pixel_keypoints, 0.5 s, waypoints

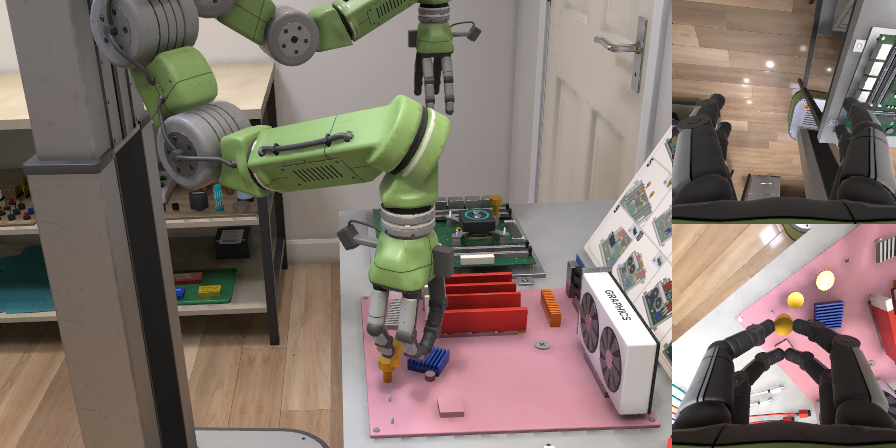R 86 141 937, 4 91 41, 53 -37 77, 17, tips 19 -16 147, 18 17 146, -18 7 143, -18 -7 143. L 191 -248 1568, 4 91 41, 6 40 -91, 126, tips 18 74 147, 18 -74 147, -18 -74 147, -18 74 147. Base. Camera 588, -4 -91 -41

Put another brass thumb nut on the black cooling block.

R597469575600607575594595564t500505498i500492497m500502501r500499501 L596220500602326500589298500 B500501500
